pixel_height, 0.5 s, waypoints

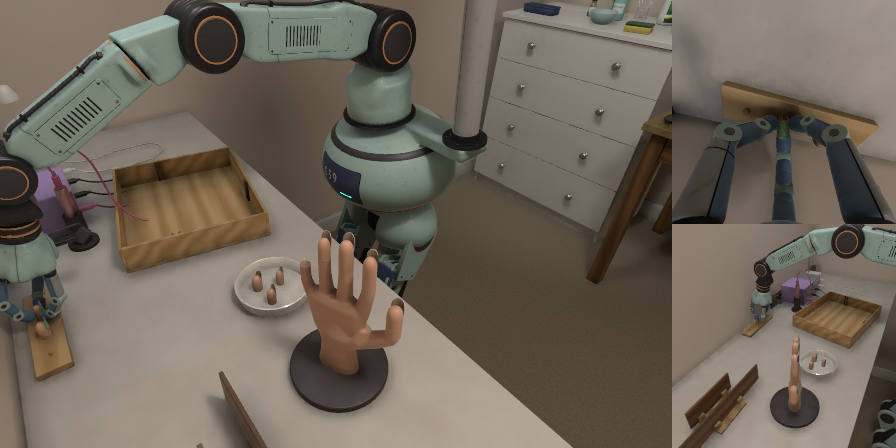R -502 542 498, -16 98 -11, 37 -5 -93, 13, tips 0 -17 147, 13 8 147, -11 6 147. Base. Camera 579, 0 59 81, 100 1 0

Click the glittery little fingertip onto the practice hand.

R036309036500500501487t500518491i478487485m520489486 B500500500
